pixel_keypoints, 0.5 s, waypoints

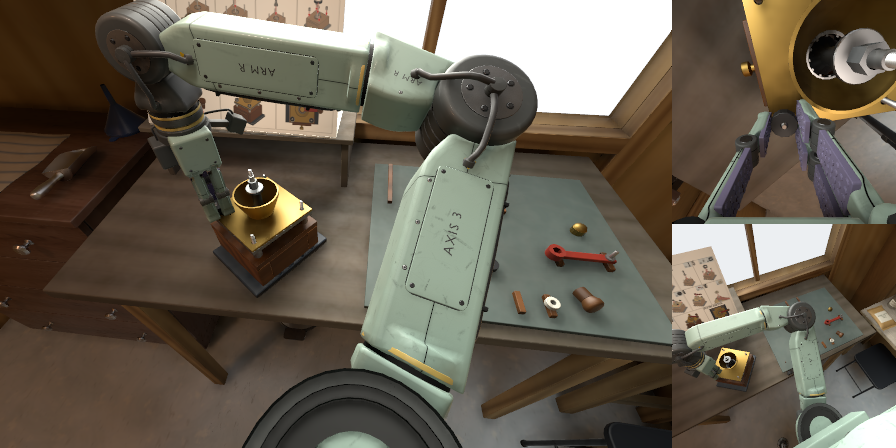R -208 -37 507, 0 67 75, 58 61 -54, 25. Base. Camera 486, 0 -66 -75

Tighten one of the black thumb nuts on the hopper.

R352375497380450509377483486 B500500500
